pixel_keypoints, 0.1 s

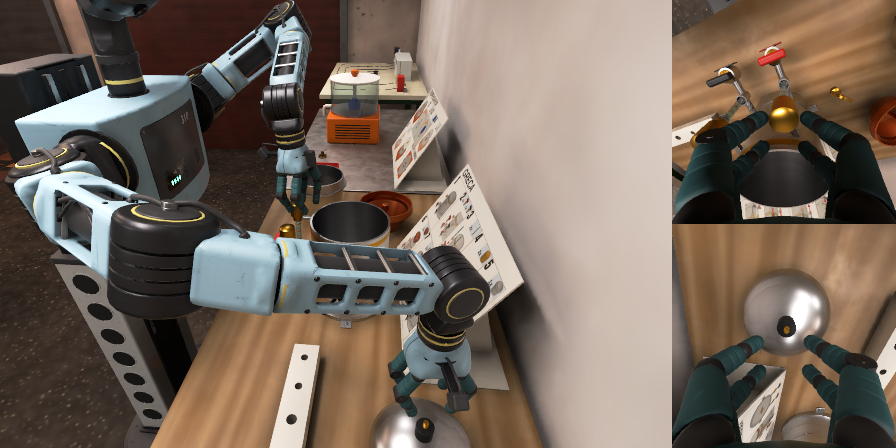R 137 253 547, 2 84 55, -100 6 -5, 41, tips 19 -29 131, 19 28 131, -19 29 131, -19 -29 131. L -74 -48 826, 13 86 49, 46 -49 74, 32, tips 19 24 131, 19 -24 131, -19 -24 131, -19 24 131. Base. Camera 634, -2 -84 -55

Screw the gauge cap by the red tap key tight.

R601673500610750500572755500t500500500i500500500m500500500r500500500 L457390500471457509463476498t500500500i500500500m500500500r500500500 B500500500
